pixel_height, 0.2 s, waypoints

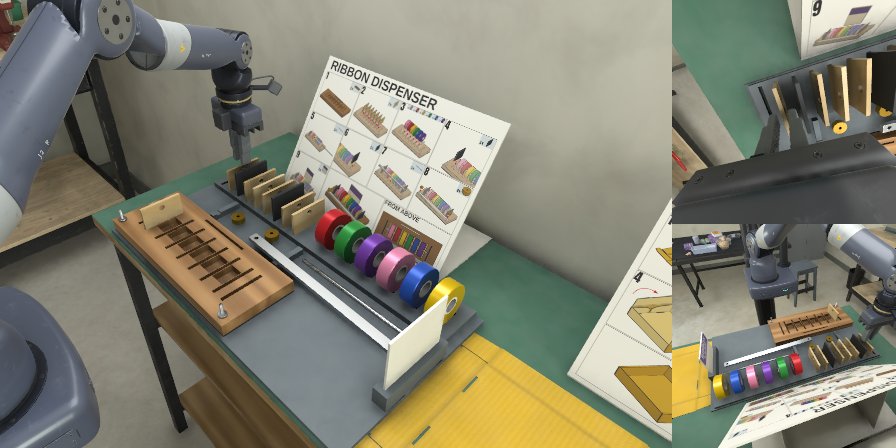R -191 548 933, 0 100 -1, 69 -1 -72, 16. Base. Camera 637, 1 61 79, 100 -1 0

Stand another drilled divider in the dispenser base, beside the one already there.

R241157084 B500500500
